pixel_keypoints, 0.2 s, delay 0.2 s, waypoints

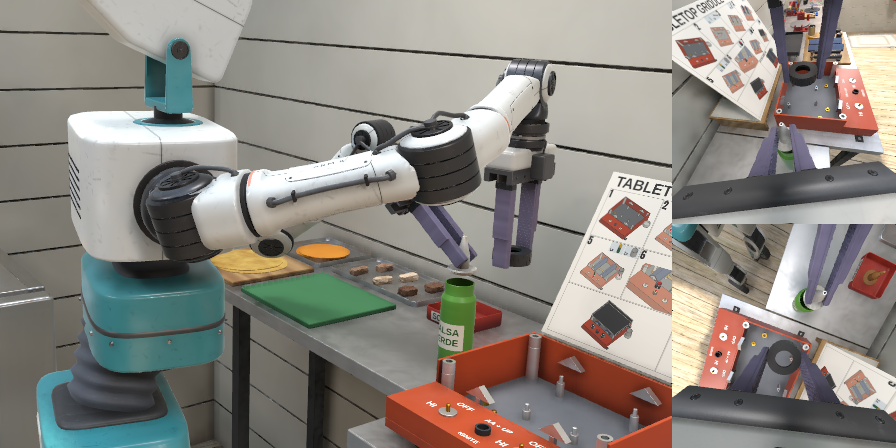R 266 47 1242, -4 97 24, 66 -16 74, 56. L 209 53 1358, 56 78 -27, -61 17 -77, 21. Base. Camera 572, 4 -97 -24

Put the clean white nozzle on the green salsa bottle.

R682428500662552502686539499 L582464498618551499629545496
